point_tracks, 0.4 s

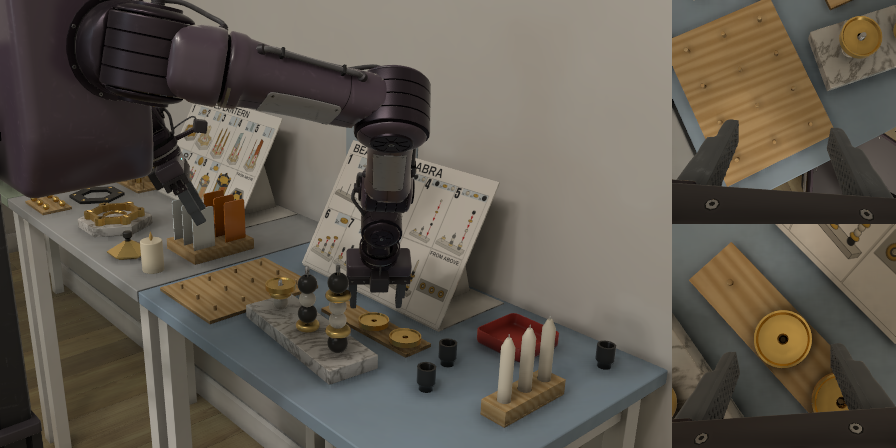R 73 140 1487, -1 69 73, 100 -1 2, 72. L -266 -24 1569, 44 82 37, 16 33 -93, 70. Base. Camera 709, 0 -94 -34
0: (378.0, 256.3, 1.400)
1: (349.8, 299.4, 1.486)
2: (399.9, 299.1, 1.488)
10: (165.6, 157.9, 1.525)
11: (197.6, 218.0, 1.527)
12: (197.5, 203.2, 1.611)
base: (0.000, 0.000, 0.000)

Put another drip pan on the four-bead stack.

0: (377.2, 260.1, 1.407)
1: (349.2, 302.8, 1.493)
2: (399.0, 302.4, 1.495)
10: (165.6, 157.9, 1.524)
11: (197.7, 218.1, 1.527)
12: (197.5, 203.2, 1.611)
